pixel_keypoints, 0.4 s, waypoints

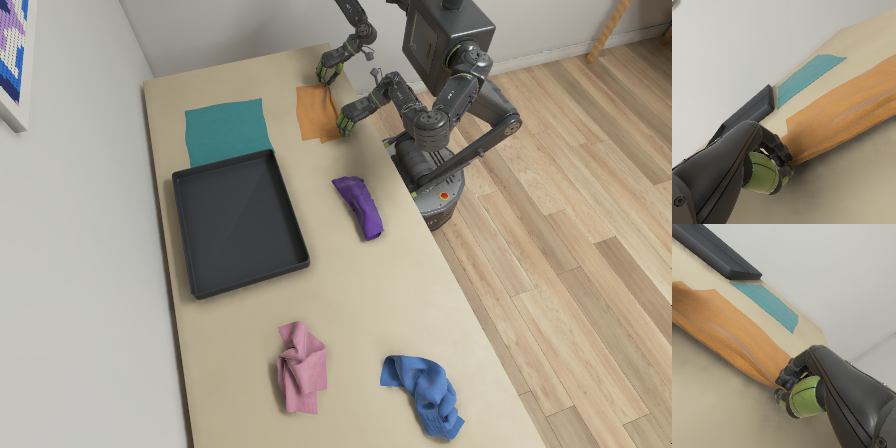R -33 -537 1543, -26 59 77, -91 12 -39, 3, tips 16 41 123, 21 58 125, 4 59 125, -12 58 122, -28 60 109. L 35 -332 1417, -28 58 77, 90 -12 42, 3, tips 16 -41 123, 21 -58 125, 4 -59 124, -12 -57 121, -28 -60 109. Base. Camera 1835, 0 -52 -85

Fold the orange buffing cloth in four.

R497243496498286501487287497t499482501i500512500m500511500r500513500l500513500 L519314496517354502505357497t499518501i500487500m500487501r500486500l501486500 B500500500
